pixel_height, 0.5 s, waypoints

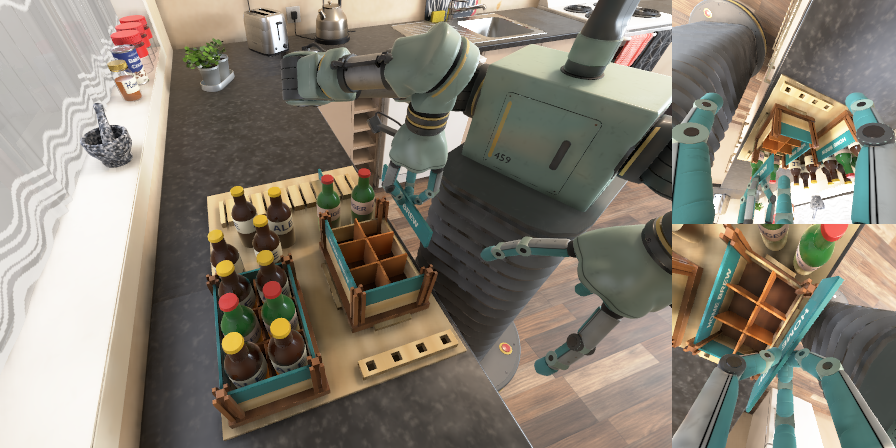R 125 390 443, -2 100 6, 95 0 32, 0, tips 0 -11 146, 4 5 145, -6 5 144. L 257 365 213, -24 94 23, -27 17 -95, 142, tips 0 82 147, 71 -41 147, -71 -40 147. Base. Camera 607, -1 72 69, 100 2 0

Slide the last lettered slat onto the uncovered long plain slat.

R410213184500500500531t500527481i471480471m528482473 L539298242500500500500t500500500i501500500m500500500 B500500500
